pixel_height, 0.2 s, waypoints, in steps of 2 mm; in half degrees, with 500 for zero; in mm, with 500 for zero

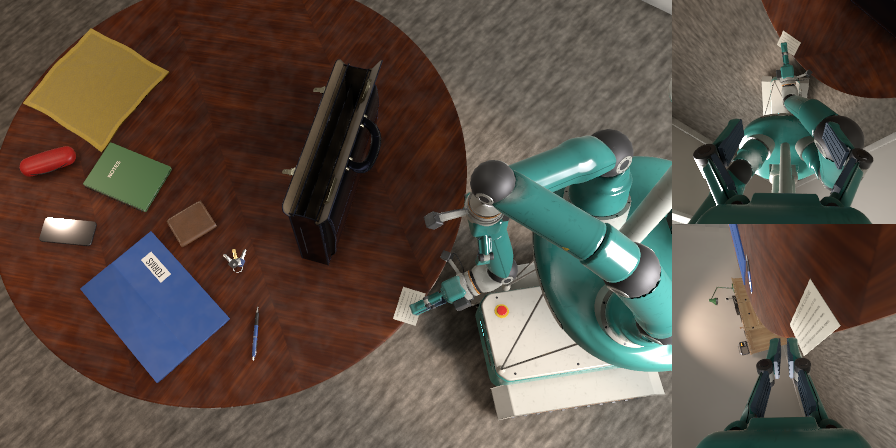R 96 1695 489, -87 40 -29, 38 92 11, 8. L 189 1257 505, 0 100 0, -14 0 99, 96. Camera 2485, -6 92 39, 100 6 0

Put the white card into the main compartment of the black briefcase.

R426316394489488529518 L475235614
